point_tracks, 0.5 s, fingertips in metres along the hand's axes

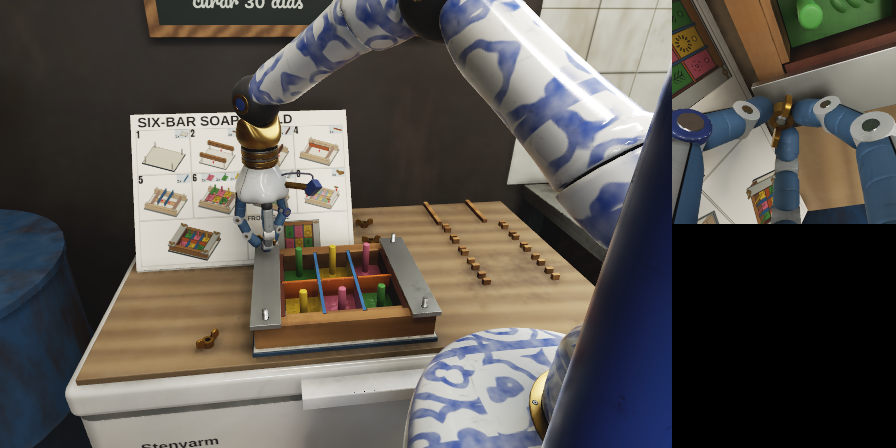R -128 29 797, -3 87 50, -66 36 -66, 15, tips 0 -17 147, 12 8 146, -11 9 147. Base. Camera 1336, 1 -89 -46
0: (260.4, 178.0, 0.738)
1: (271.3, 235.3, 0.809)
2: (256.5, 242.8, 0.786)
3 thumb: (0.000, -0.017, 0.147)
4 index: (0.012, 0.008, 0.146)
5 middle: (-0.011, 0.009, 0.147)
base: (0.000, 0.000, 0.000)

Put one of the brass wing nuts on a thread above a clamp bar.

0: (257.2, 177.2, 0.740)
1: (273.0, 239.1, 0.796)
2: (256.0, 236.9, 0.804)
3 thumb: (0.000, -0.015, 0.146)
5 middle: (-0.015, 0.002, 0.146)
